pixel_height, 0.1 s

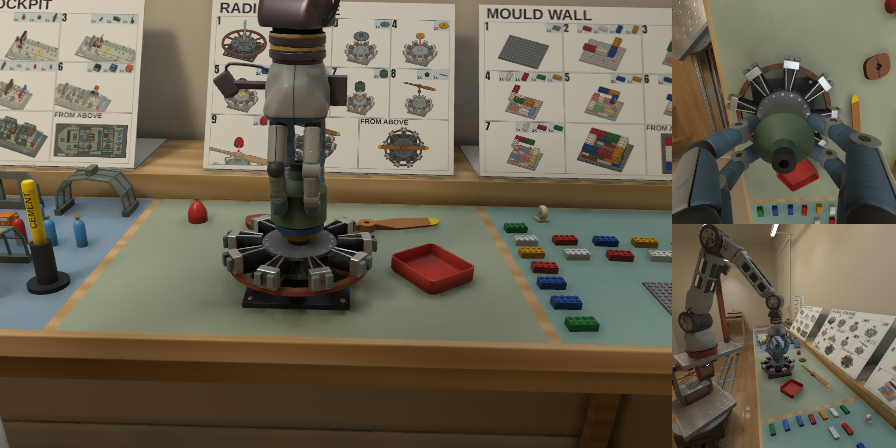R -39 234 625, 0 100 0, 4 0 100, 51, tips 19 -34 146, 18 33 147, -18 33 146, -18 -33 146. Base. Camera 355, 1 40 92, 100 -2 0

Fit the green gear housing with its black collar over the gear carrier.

R298199111500500500485t500510498i500483496m500485496r500516496 B500500500
